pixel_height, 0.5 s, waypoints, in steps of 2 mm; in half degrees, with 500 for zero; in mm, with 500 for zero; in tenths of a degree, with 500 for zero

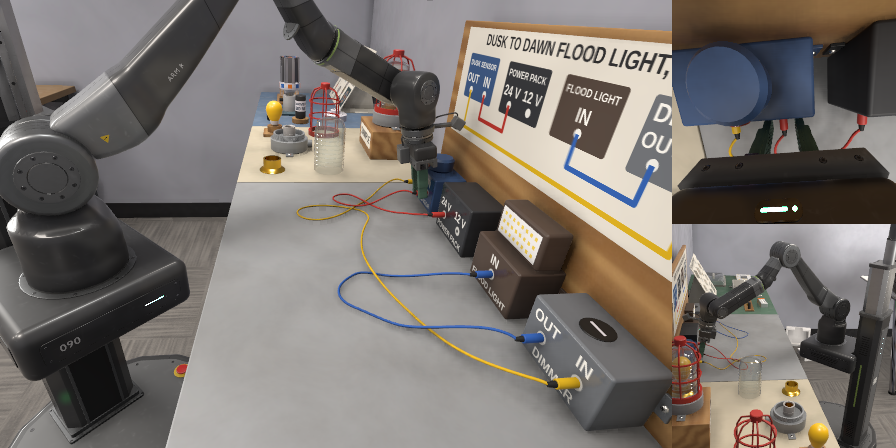R 213 349 825, 19 98 3, 12 1 -99, 30. Base. Camera 1178, 2 48 88, 100 -5 0

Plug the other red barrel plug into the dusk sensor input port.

R415175431500500500500
